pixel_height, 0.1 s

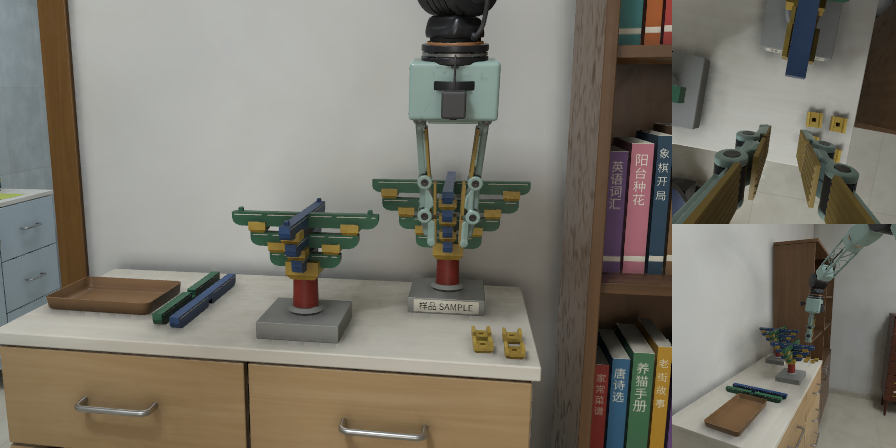R 162 200 985, 1 99 12, 99 1 -14, 32. Camera 378, 0 19 98, 100 1 0

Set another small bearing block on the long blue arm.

R468256134503499498500
